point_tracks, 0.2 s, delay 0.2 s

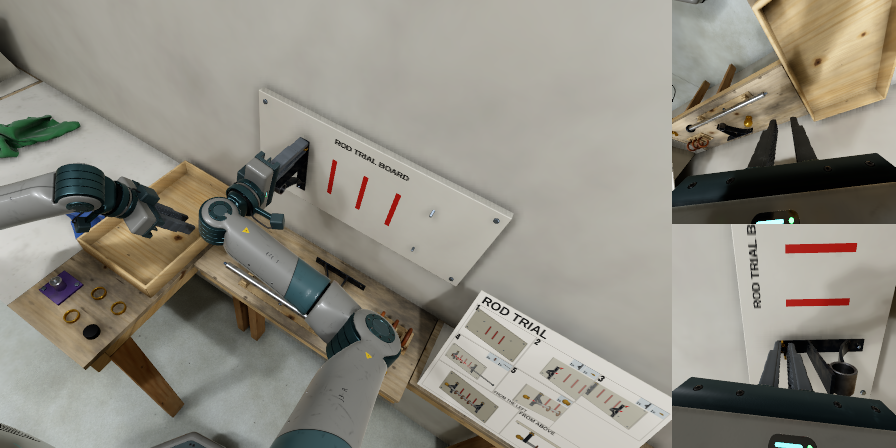R -80 -169 838, 51 -64 57, -27 51 81, 12. L -358 -1 896, 34 24 91, -62 -67 41, 25. Base. Camera 951, 14 -60 -79
0: (265.3, 177.4, 0.769)
1: (300.3, 141.7, 0.825)
2: (297.5, 151.4, 0.851)
10: (143.0, 208.7, 0.787)
11: (179.4, 216.4, 0.905)
12: (188.0, 229.1, 0.887)
base: (0.000, 0.000, 0.000)

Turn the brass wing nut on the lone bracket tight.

0: (265.6, 177.0, 0.769)
1: (304.1, 146.9, 0.831)
2: (294.4, 145.6, 0.845)
10: (143.1, 208.6, 0.787)
11: (179.5, 216.3, 0.905)
12: (188.0, 229.0, 0.887)
